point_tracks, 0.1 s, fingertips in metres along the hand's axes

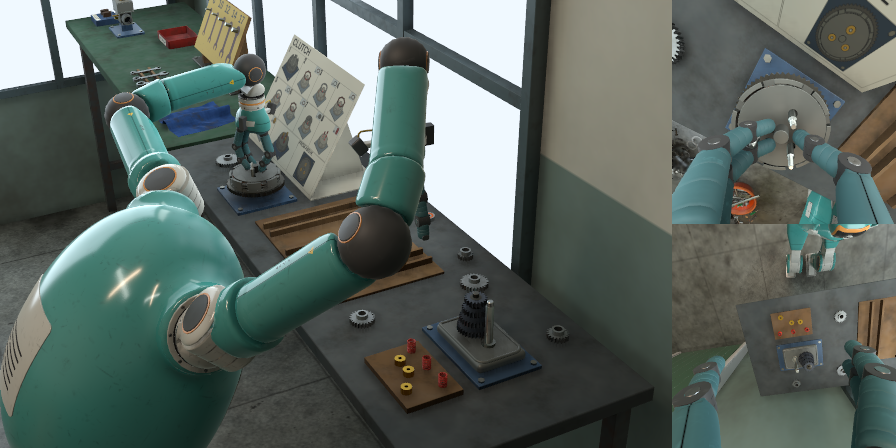R 105 -25 1499, 4 87 49, -33 -45 83, 126, tips 0 -75 146, 12 74 147, -12 74 147. L -189 -141 2297, 2 87 49, 81 28 -52, 18, tips 0 18 146, 12 -18 146, -12 -17 146. Base. Camera 1070, -4 -87 -49
0: (403.0, 135.3, 1.440)
1: (422.1, 228.4, 1.438)
2: (385.6, 186.9, 1.560)
3 thumb: (0.000, -0.075, 0.146)
4 index: (0.012, 0.074, 0.147)
5 middle: (-0.012, 0.074, 0.147)
10: (251.7, 116.0, 2.238)
11: (260.9, 165.1, 2.287)
12: (248.5, 161.1, 2.307)
13 thumb: (0.000, 0.018, 0.146)
14 index: (0.012, -0.018, 0.146)
15 middle: (-0.012, -0.017, 0.146)
base: (0.000, 0.000, 0.000)

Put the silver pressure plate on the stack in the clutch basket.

0: (403.0, 135.1, 1.441)
1: (422.1, 228.2, 1.438)
2: (385.6, 186.8, 1.560)
10: (251.5, 115.1, 2.238)
11: (261.0, 164.3, 2.286)
12: (247.9, 160.0, 2.307)
15 middle: (-0.012, -0.021, 0.147)
